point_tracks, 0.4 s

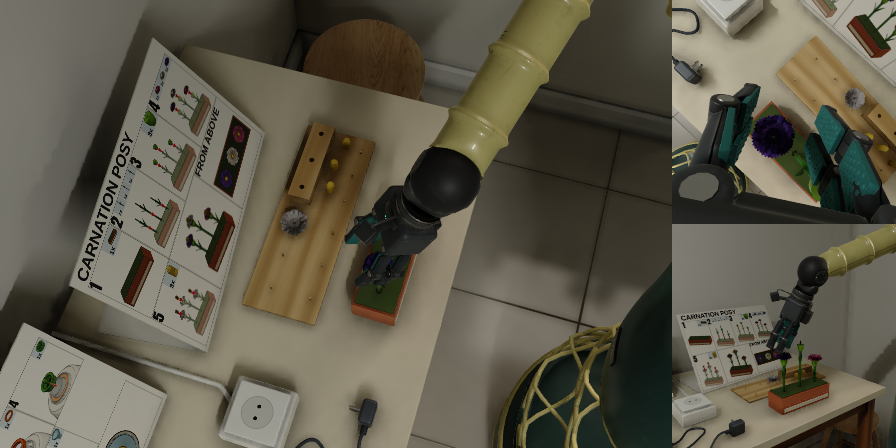R 49 48 1255, -38 45 81, -21 -89 39, 56. Base. Camera 1382, -4 -40 -92
0: (404.9, 218.5, 1.158)
1: (374.5, 279.5, 1.240)
2: (362.7, 232.4, 1.270)
base: (0.000, 0.000, 0.000)

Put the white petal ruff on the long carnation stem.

0: (371.5, 181.5, 1.180)
1: (348.2, 246.9, 1.260)
2: (331.1, 203.0, 1.289)
